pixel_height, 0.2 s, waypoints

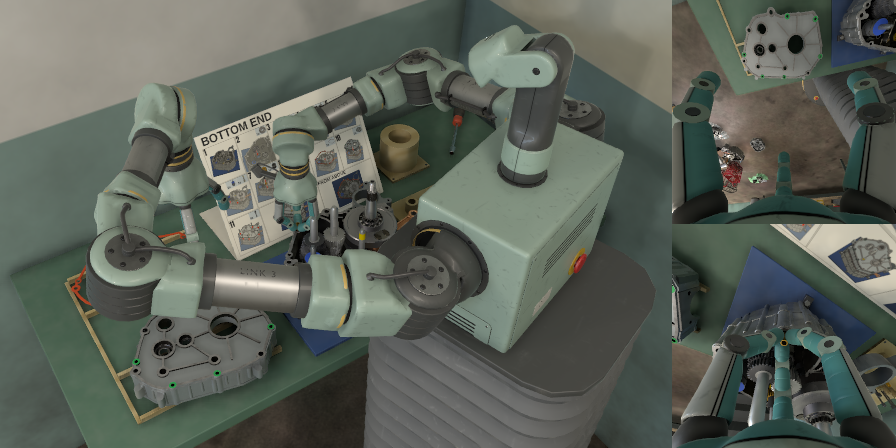R -80 1156 1171, 0 100 0, 83 0 56, 4, tips 0 -9 146, 7 7 146, -11 4 145. L -242 894 891, 0 100 0, 65 0 76, 142, tips 0 82 147, 71 -41 147, -71 -41 147. Base. Camera 1295, 0 70 71, 100 0 0

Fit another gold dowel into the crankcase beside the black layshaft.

R297221142500500500496t499509495i490491493m517497492 L186228402 B500500500
